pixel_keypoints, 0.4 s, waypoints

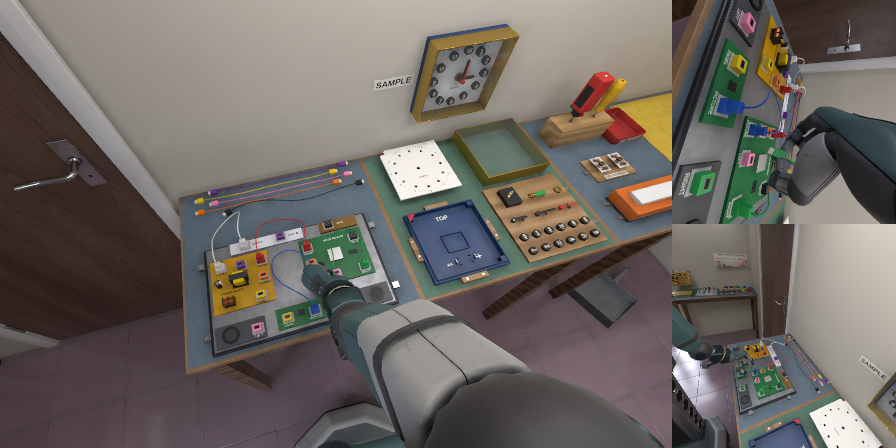R -8 108 711, 32 -9 94, -89 -38 27, 3, tips 17 34 106, 18 58 109, 7 45 62. Base. Head 77 58. Camera 742, 0 -52 -85

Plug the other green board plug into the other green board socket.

R474593500499573501492569499t501511493i503487492m500500500 B515500515 E499500
